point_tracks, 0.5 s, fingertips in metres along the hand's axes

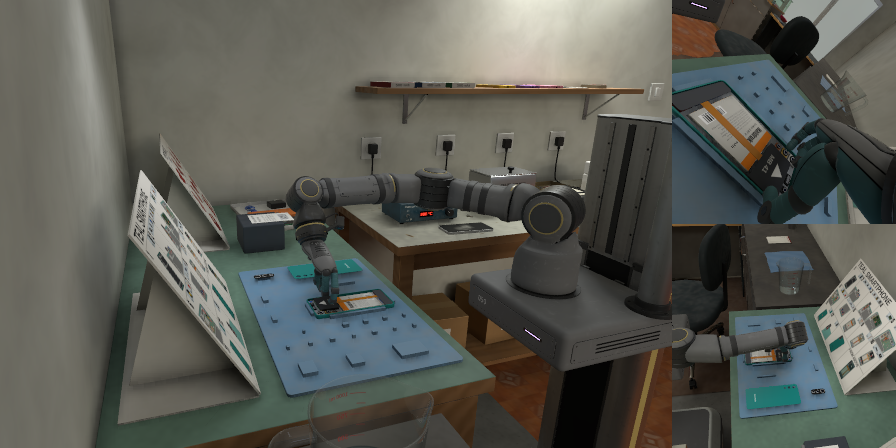R -20 147 963, 0 96 28, 33 27 -91, 34, tips 12 7 92, 13 71 93, 6 37 62. Base. Camera 452, 1 -95 -30
0: (324.8, 239.7, 0.929)
1: (320.8, 291.5, 0.988)
2: (329.3, 302.5, 0.938)
3 thumb: (0.012, 0.007, 0.092)
4 index: (0.013, 0.071, 0.093)
5 middle: (0.006, 0.037, 0.062)
base: (0.000, 0.000, 0.000)

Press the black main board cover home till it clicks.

0: (325.1, 241.9, 0.930)
1: (322.2, 295.6, 0.979)
2: (327.5, 302.7, 0.948)
3 thumb: (0.014, 0.020, 0.090)
4 index: (0.014, 0.059, 0.092)
5 middle: (0.006, 0.037, 0.061)
